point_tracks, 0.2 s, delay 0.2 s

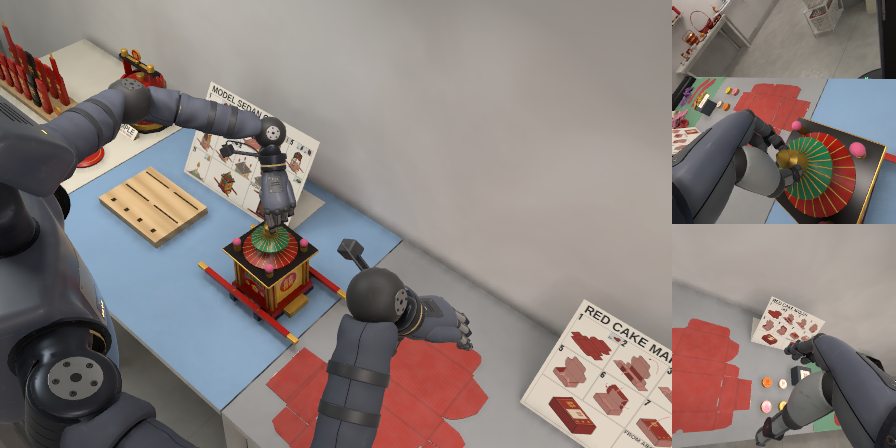R 124 181 942, -6 68 73, 89 -29 34, 96, tips 15 -12 123, 21 106 124, 4 106 125, -13 107 122, -28 104 102. L -155 2 1490, -6 68 73, -21 -72 66, 9, tips 22 -30 124, 15 -64 125, 6 -45 62, -10 -43 56, -22 -42 51. Camera 1353, 6 -68 -73
0: (430.8, 295.4, 0.854)
1: (384.1, 357.1, 0.922)
2: (449.3, 329.5, 0.962)
3: (0.015, -0.012, 0.123)
4: (0.021, 0.106, 0.124)
5: (0.004, 0.106, 0.125)
6: (-0.013, 0.107, 0.122)
7: (-0.028, 0.104, 0.102)
10: (269.5, 187.7, 1.403)
11: (269.3, 219.6, 1.500)
12: (271.0, 228.5, 1.481)
13: (0.022, -0.030, 0.124)
14: (0.015, -0.064, 0.125)
15: (0.006, -0.045, 0.062)
16: (-0.010, -0.043, 0.056)
17: (-0.022, -0.042, 0.051)

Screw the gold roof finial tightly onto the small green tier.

0: (430.8, 295.7, 0.854)
1: (384.1, 357.3, 0.922)
2: (449.3, 329.7, 0.961)
10: (269.6, 186.9, 1.405)
11: (269.3, 218.1, 1.503)
12: (271.3, 228.3, 1.481)
13: (0.023, -0.027, 0.124)
14: (0.015, -0.067, 0.126)
15: (0.006, -0.045, 0.063)
16: (-0.011, -0.043, 0.056)
17: (-0.021, -0.042, 0.051)
